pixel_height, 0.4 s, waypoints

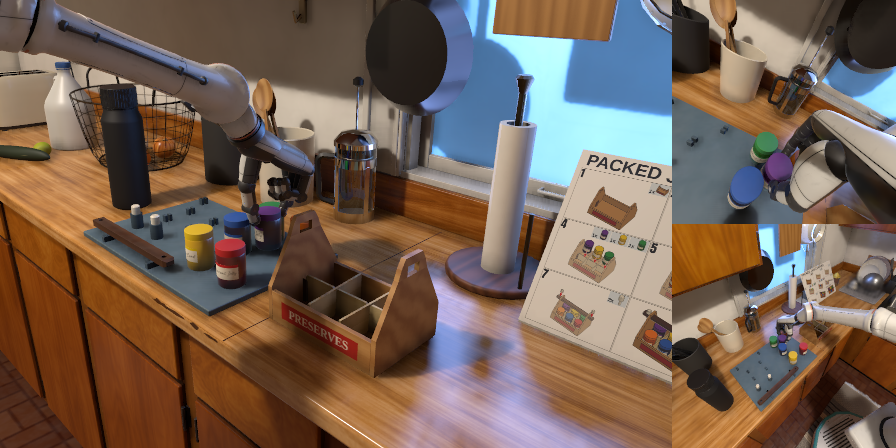R -122 396 1010, -11 99 12, 72 -1 70, 25, tips 21 34 176, 21 100 178, 9 62 99, -14 58 89, -30 57 80. Base. Camera 495, 1 38 92, 100 -2 0

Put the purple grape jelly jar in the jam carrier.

R271167191500500500485t502526493i504473492m500500493r500501494l500502495 B500500500
